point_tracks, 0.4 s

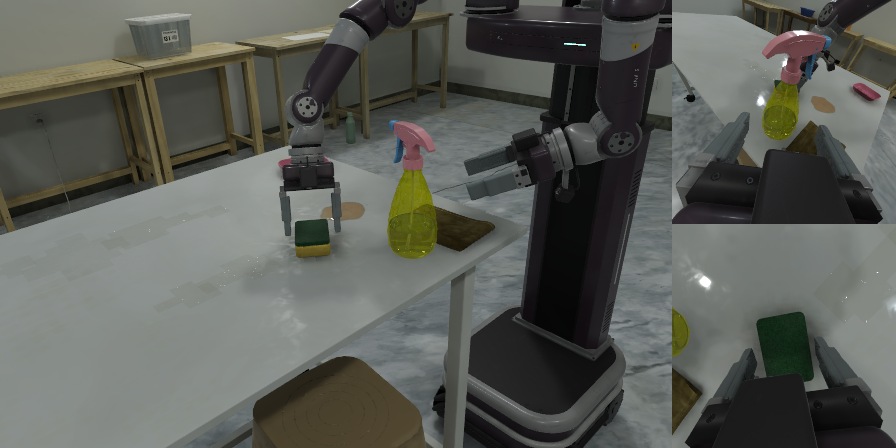R -45 6 1041, 7 99 12, -100 7 -3, 84. L 235 -79 921, -90 29 33, 17 -46 87, 94. Camera 506, -5 -89 -45
0: (306.9, 163.5, 1.027)
1: (338.6, 224.2, 1.042)
2: (284.6, 228.3, 1.039)
10: (545.5, 153.3, 0.881)
11: (471.4, 164.4, 0.971)
12: (474.9, 190.5, 0.871)

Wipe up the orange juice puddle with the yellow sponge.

0: (307.2, 165.5, 1.027)
1: (329.2, 226.9, 1.042)
2: (294.4, 229.5, 1.039)
10: (545.5, 153.3, 0.881)
11: (471.4, 164.4, 0.971)
12: (474.8, 190.6, 0.871)
